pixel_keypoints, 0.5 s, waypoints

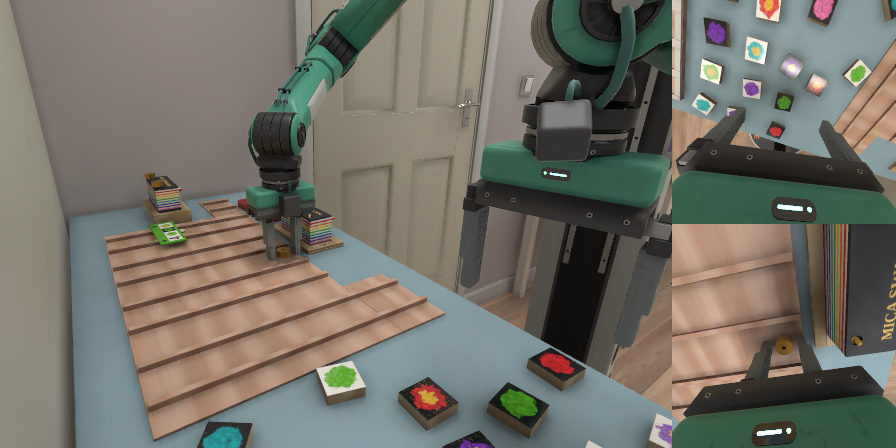R -96 48 714, -1 94 35, 84 -18 51, 38. L 169 60 323, 0 94 35, -71 -24 66, 110. Base. Camera 304, 0 -94 -34

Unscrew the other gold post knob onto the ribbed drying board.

R443387475430492479461484474 L732389500628568500797655500 B500500500
